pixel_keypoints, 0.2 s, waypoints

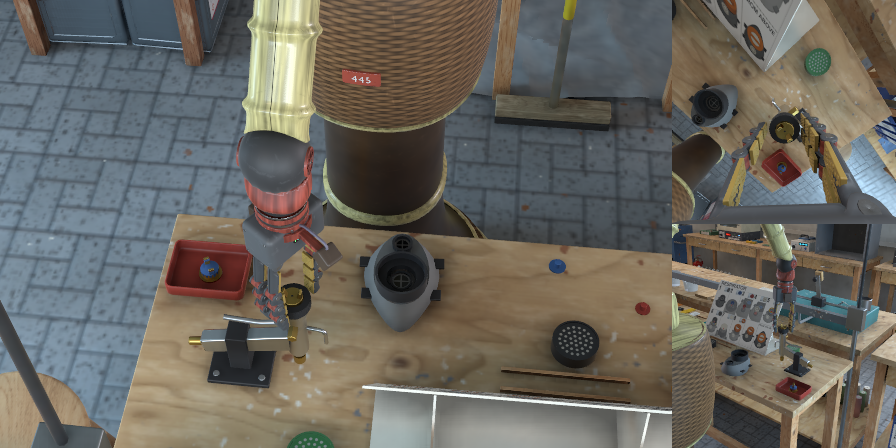R -57 93 1468, 4 61 79, -70 58 -41, 55. Camera 1405, -4 -61 -79

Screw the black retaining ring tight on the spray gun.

R448524499452571505459640495
